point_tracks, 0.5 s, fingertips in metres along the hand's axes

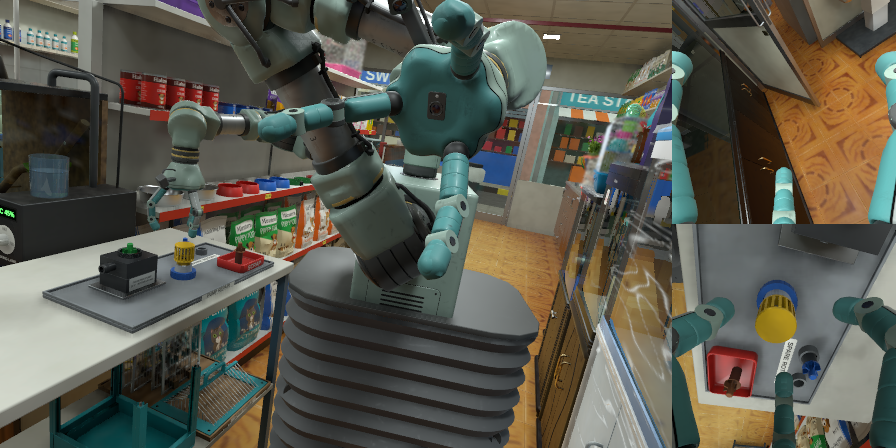R -363 4 1044, -15 96 22, -75 -26 61, 86, tips 0 -51 147, 44 25 147, -44 26 147. L 27 -48 276, -55 44 -71, -83 -24 50, 142, tips 0 82 147, 71 -41 147, -71 -41 147. Base. Camera 433, 14 -96 -23
0: (182.9, 173.8, 1.018)
1: (191.7, 230.8, 1.012)
2: (167.0, 218.9, 1.077)
3 thumb: (0.000, -0.051, 0.147)
4 index: (0.044, 0.025, 0.147)
5 middle: (-0.044, 0.026, 0.147)
10: (450.0, 98.2, 0.361)
11: (276.8, 127.0, 0.316)
12: (514.1, 169.1, 0.236)
13 thumb: (0.000, 0.082, 0.147)
14 index: (0.071, -0.041, 0.147)
15 middle: (-0.071, -0.041, 0.147)
base: (0.000, 0.000, 0.000)

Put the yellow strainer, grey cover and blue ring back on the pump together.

0: (189.0, 182.7, 1.036)
1: (198.4, 238.8, 1.031)
2: (173.4, 226.6, 1.096)
3 thumb: (0.000, -0.052, 0.147)
4 index: (0.045, 0.026, 0.147)
5 middle: (-0.045, 0.026, 0.147)
10: (449.4, 98.4, 0.361)
11: (275.9, 127.4, 0.316)
12: (513.4, 169.6, 0.235)
